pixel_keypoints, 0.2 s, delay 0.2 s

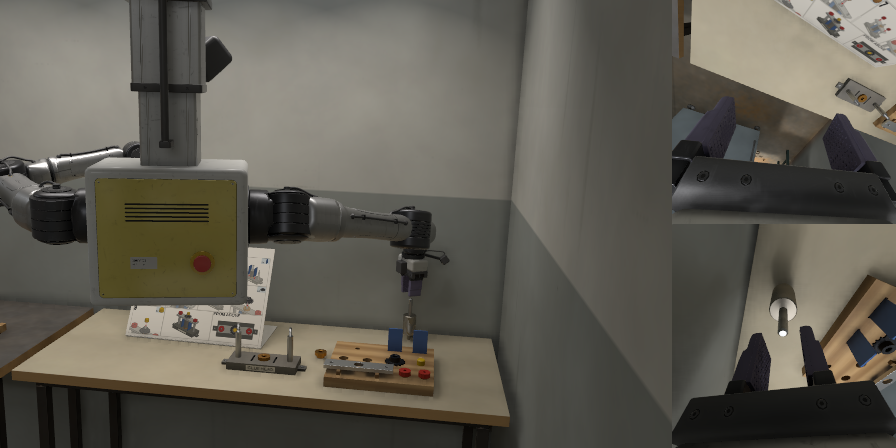R 227 200 2028, -4 98 20, 37 20 -91, 34. L -542 -15 1842, -3 98 20, 99 1 12, 94. Base. Camera 760, 3 -98 -20

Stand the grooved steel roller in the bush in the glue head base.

R576541501569595501578603501 L302426500 B500500500
